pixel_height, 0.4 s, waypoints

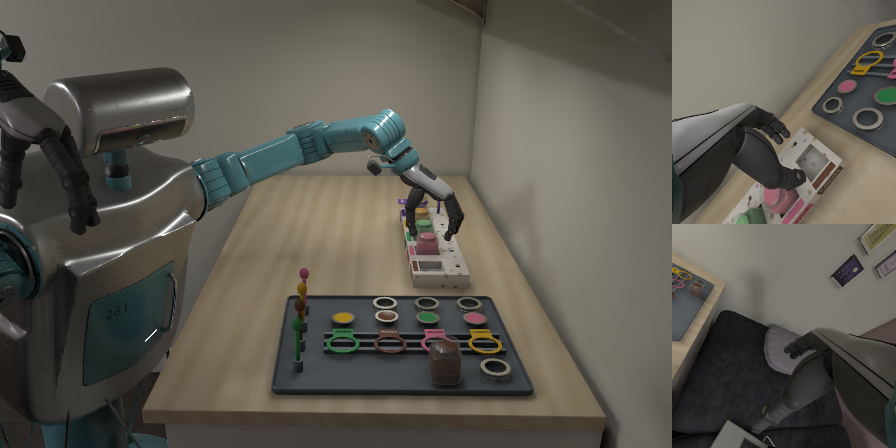R -292 206 591, 0 100 0, 88 0 -48, 96, tips 15 -12 123, 21 106 124, 4 106 125. L 190 460 1164, 0 100 -1, -97 1 24, 53, tips 15 -13 124, 24 -81 125, 7 -81 125. Base. Camera 566, 0 36 93, 100 0 0

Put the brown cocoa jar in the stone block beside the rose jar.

R044206360500500500500 L436260110500509500501t500500500i500500500m500500500 B500500500
